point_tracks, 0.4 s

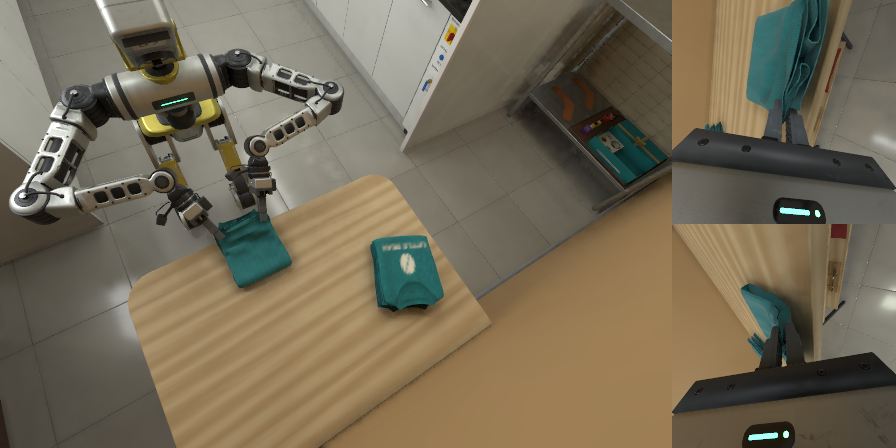R -339 33 952, 56 72 42, -41 -20 89, 7. L -222 -22 993, 3 97 24, -41 -21 89, 7. Base. Camera 1768, 12 -41 -91
0: (187.8, 203.8, 0.901)
1: (219.1, 235.4, 0.940)
2: (218.2, 233.3, 0.964)
10: (258.3, 176.1, 0.964)
11: (260.9, 215.0, 1.005)
12: (262.8, 216.7, 0.981)
base: (0.000, 0.000, 0.000)

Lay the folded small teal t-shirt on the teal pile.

0: (187.2, 205.7, 0.848)
1: (219.9, 238.3, 0.899)
2: (218.6, 235.1, 0.921)
10: (261.7, 176.1, 0.911)
11: (263.1, 215.7, 0.962)
12: (265.4, 218.3, 0.940)
